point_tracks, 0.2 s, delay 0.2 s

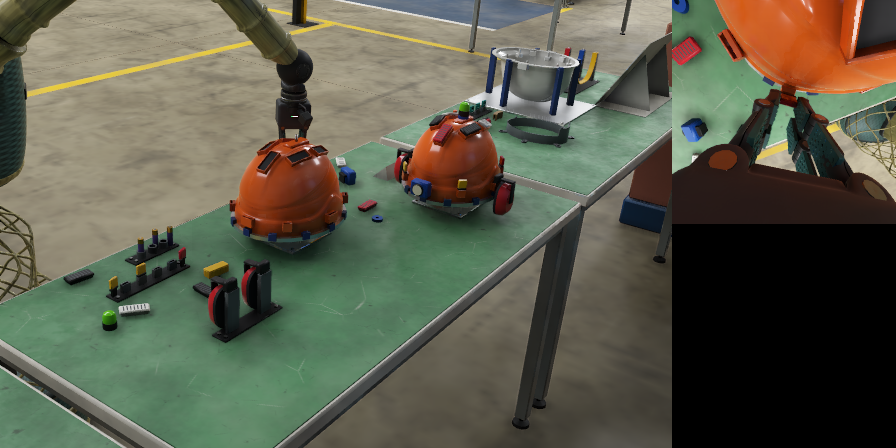R -111 -165 2036, -6 90 43, -98 3 -19, 21. Base. Camera 875, 5 -90 -43
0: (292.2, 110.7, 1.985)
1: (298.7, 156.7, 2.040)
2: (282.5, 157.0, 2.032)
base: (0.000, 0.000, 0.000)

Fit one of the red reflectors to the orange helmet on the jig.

0: (292.1, 114.4, 1.988)
1: (294.4, 160.3, 2.042)
2: (286.5, 160.5, 2.038)
